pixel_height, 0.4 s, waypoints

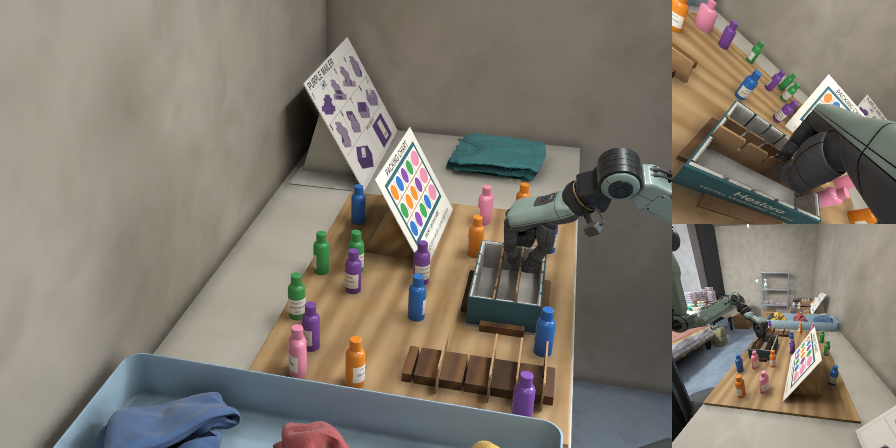R 351 813 1404, -5 98 17, -91 -11 41, 0, tips 20 48 148, 23 64 150, 8 54 76, -13 52 67. Base. Camera 908, 0 46 89, 100 0 0

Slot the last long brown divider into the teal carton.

R519272073500500500500t501504499i501494497m500499500r500500500 B500500500
